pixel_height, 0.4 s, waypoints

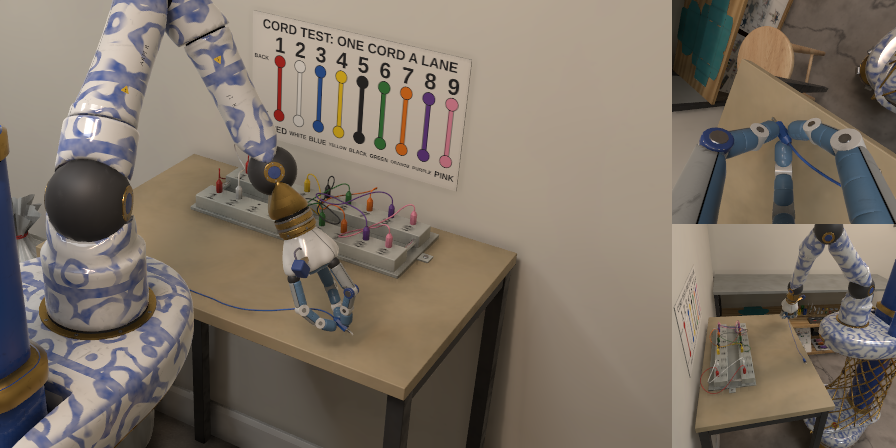R 44 885 1274, 43 86 -28, -72 51 47, 11, tips 0 -14 145, 12 6 145, -12 6 145. Base. Camera 940, 2 49 87, 100 -5 0

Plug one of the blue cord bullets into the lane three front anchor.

R323297069504503506489t500516491i477489484m523488484 B500500500
